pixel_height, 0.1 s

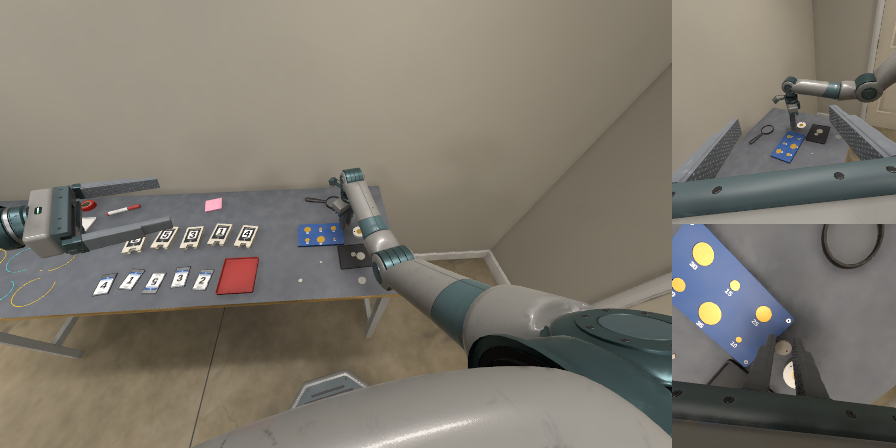R 41 751 623, -6 100 6, 76 0 65, 24. L -369 329 331, 78 26 57, 58 3 -81, 128. Camera 798, 0 77 64, 100 0 0

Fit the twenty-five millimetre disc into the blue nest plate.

R332222038507492507494 L156201469
